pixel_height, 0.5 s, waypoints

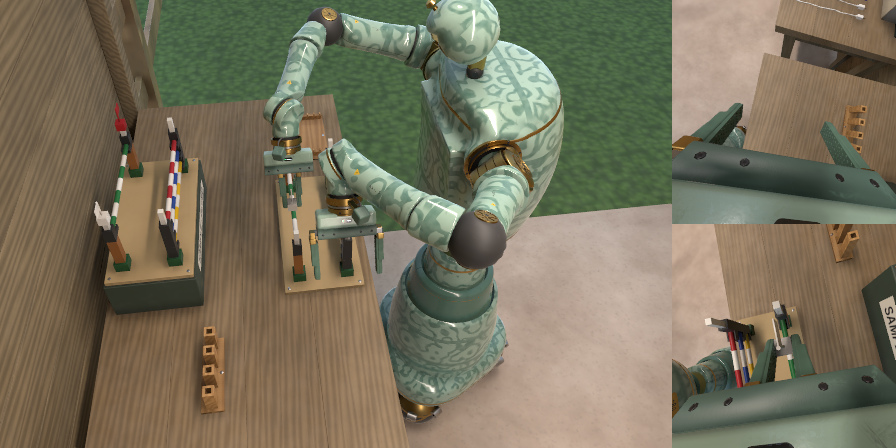R -103 974 960, 7 87 -49, -99 1 -13, 22. L 24 894 696, 6 87 -50, -99 -1 -13, 110. Base. Camera 1188, 0 74 67, 100 0 0

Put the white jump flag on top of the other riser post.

R292206213499500500492 L347268293 B500500500
